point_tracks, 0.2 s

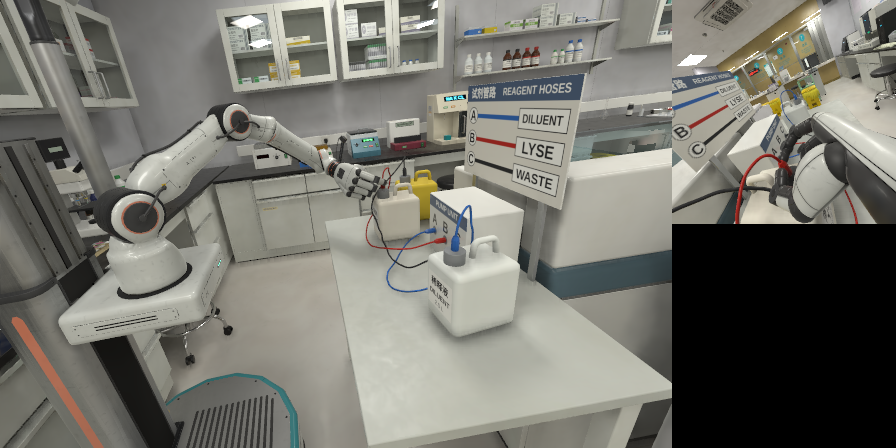R 177 -135 1063, 94 35 4, -7 31 -95, 0, tips 27 50 154, 32 80 156, 9 63 90, -14 60 80, -31 59 73. Base. Camera 495, -11 -92 -38
0: (353.3, 172.9, 1.058)
1: (384.5, 184.5, 1.073)
2: (385.0, 185.6, 1.054)
3: (0.027, 0.050, 0.154)
4: (0.032, 0.080, 0.156)
5: (0.009, 0.063, 0.090)
6: (-0.014, 0.060, 0.080)
7: (-0.031, 0.059, 0.073)
base: (0.000, 0.000, 0.000)

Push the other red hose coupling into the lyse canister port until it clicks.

0: (353.2, 175.9, 1.061)
1: (384.4, 187.6, 1.074)
2: (384.8, 188.5, 1.055)
3: (0.027, 0.070, 0.145)
4: (0.029, 0.062, 0.146)
5: (0.009, 0.064, 0.089)
6: (-0.015, 0.061, 0.080)
7: (-0.031, 0.060, 0.072)
